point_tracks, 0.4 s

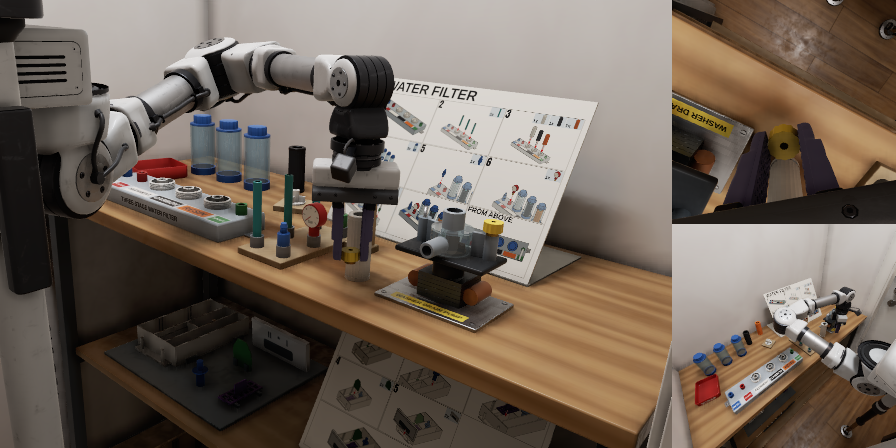R 20 36 856, -5 95 31, -100 -5 -2, 25. Base. Camera 365, 5 -95 -31
0: (355.4, 162.7, 0.819)
1: (366.1, 250.1, 0.857)
2: (333.3, 248.6, 0.855)
base: (0.000, 0.000, 0.000)

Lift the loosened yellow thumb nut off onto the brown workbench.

0: (352.6, 201.3, 0.834)
1: (368.2, 285.4, 0.872)
2: (327.2, 283.8, 0.871)
